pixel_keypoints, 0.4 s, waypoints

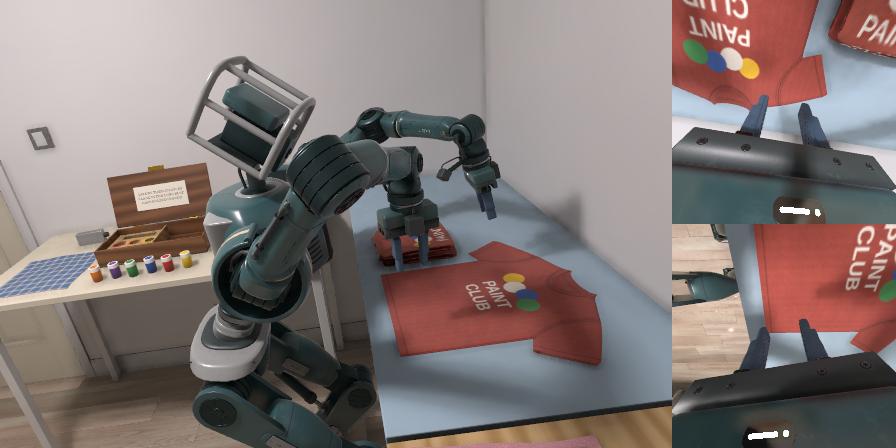R 154 77 916, 15 91 39, 96 -22 16, 42. L 374 -34 1107, 35 86 36, 0 -39 92, 42. Base. Camera 1408, -15 -91 -39

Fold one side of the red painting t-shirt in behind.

R562485560554561572582560542 L656432496666487495675502495 B500500500
